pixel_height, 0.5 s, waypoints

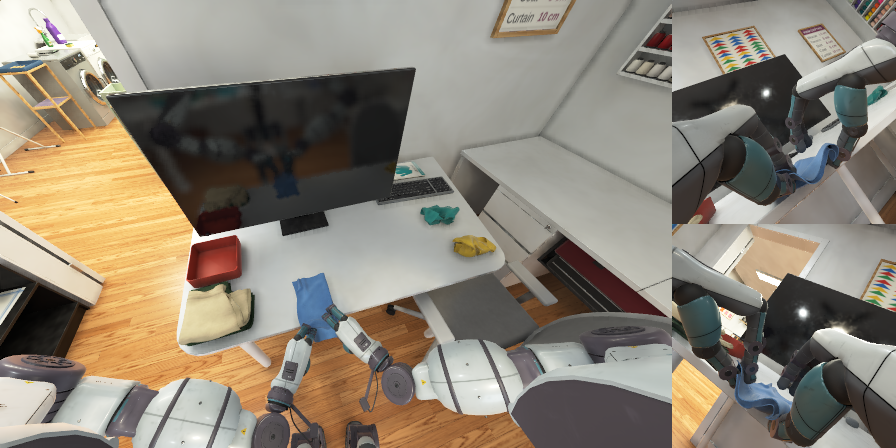R -14 758 250, -49 67 55, -44 -74 50, 37, tips 22 27 154, 29 85 155, 6 86 155. L -82 759 217, 15 66 74, -14 75 -64, 0, tips 22 -46 154, 32 -63 155, 9 -58 154. Base. Head -5 48. Camera 1073, 0 74 67, 100 0 0

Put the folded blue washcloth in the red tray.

R335324323500500500481t500509500i500490500m500490500 L309333314t504462483i496526488m498509494 B500500500
